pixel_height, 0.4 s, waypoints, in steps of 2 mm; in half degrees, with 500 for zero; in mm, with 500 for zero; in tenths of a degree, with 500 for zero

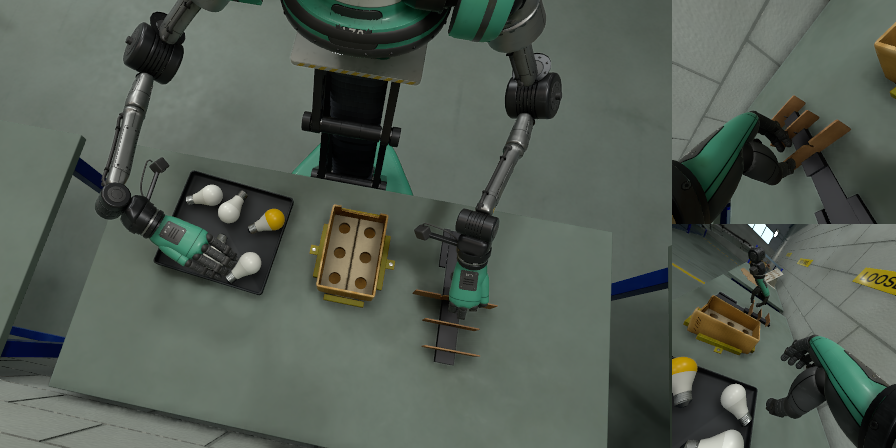R -251 912 213, 33 93 -17, 83 -37 -42, 64, tips 15 7 125, 21 86 126, 4 87 125, -12 87 122, -28 89 109. L 266 1012 136, 21 98 -5, 20 0 98, 17, tips 15 -31 124, 23 -63 125, 6 -63 125, -10 -40 66, -21 -39 59. Base. Camera 1941, -1 96 29, 100 1 0

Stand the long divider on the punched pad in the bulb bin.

R217252515500500500501t500499500i500500500m500500500r500500500l500501500 L455297453500500500491t500496499i500503499m500502499r500500499l500499499 B500500500
